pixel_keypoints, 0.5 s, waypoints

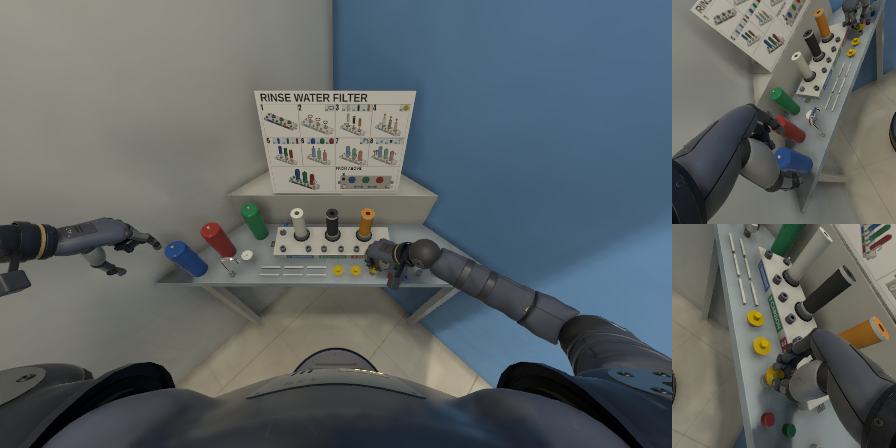R 127 138 737, 0 57 82, -76 -53 37, 6, tips 15 34 124, 24 55 126, 6 56 125, -9 40 61, -21 40 56. L -444 76 503, 0 57 82, -62 64 -45, 43, tips 15 -8 125, 15 -86 126, 6 -44 74, -10 -40 66, -21 -39 60. Base. Head 0 55. Camera 737, 0 -57 -82

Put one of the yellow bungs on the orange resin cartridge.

R543533491539561494536557490t501508497i499496499m500496498r499501497l500501498 L255505500290562503316536497t500500500i500500500m500500500r500500500l500500500 B500500500
